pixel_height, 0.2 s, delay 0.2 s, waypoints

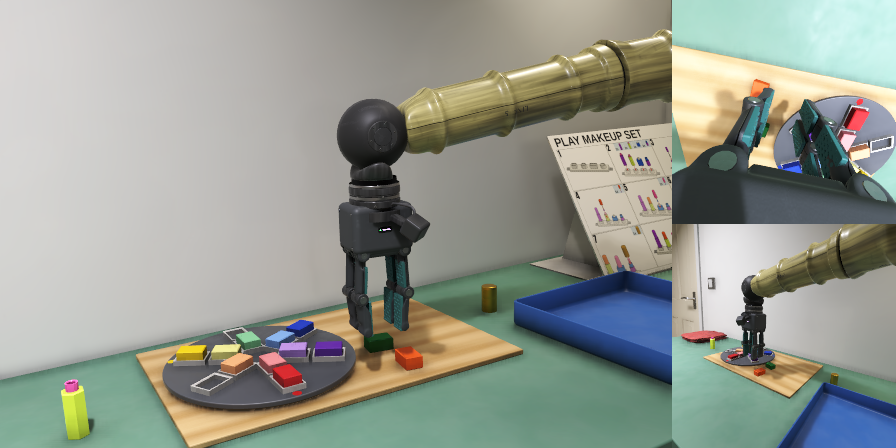R 40 285 802, -1 100 0, -93 -1 -36, 37. Camera 371, -1 20 98, 100 5 0

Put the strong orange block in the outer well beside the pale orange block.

R406324064500505500500
